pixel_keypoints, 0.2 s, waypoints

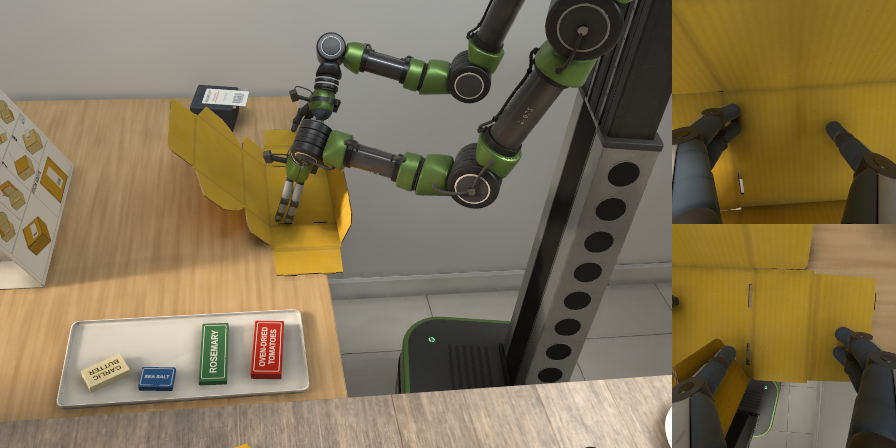R -80 -210 1890, -39 76 52, -26 -63 73, 109, tips 0 -63 146, 12 63 147, -12 63 147. L -116 -52 1735, -31 73 61, 3 -63 77, 95, tips 0 56 146, 12 -55 147, -12 -56 147. Base. Camera 1096, 5 -77 -64

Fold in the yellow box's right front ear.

R491333492479416491467370494t500500500i500500500m500500499 L465411505453450506448495502t500502500i500500500m500501500 B500500500
